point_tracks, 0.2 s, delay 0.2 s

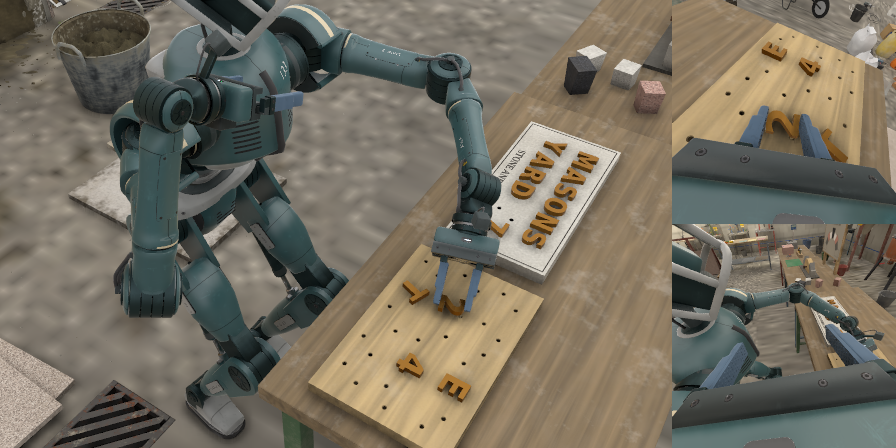R -109 -205 1151, 57 -23 79, 82 30 -50, 110. L 204 134 1303, -25 95 -17, -95 -21 22, 43. Base. Camera 1020, 1 -72 -69
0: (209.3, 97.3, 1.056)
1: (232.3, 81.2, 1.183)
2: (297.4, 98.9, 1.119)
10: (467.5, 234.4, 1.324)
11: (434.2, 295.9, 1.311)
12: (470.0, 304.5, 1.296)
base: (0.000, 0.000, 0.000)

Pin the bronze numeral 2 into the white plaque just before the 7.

0: (209.4, 97.2, 1.056)
1: (232.3, 81.1, 1.184)
2: (297.4, 98.7, 1.119)
10: (479.8, 207.6, 1.326)
11: (447.5, 268.6, 1.313)
12: (477.6, 276.4, 1.299)
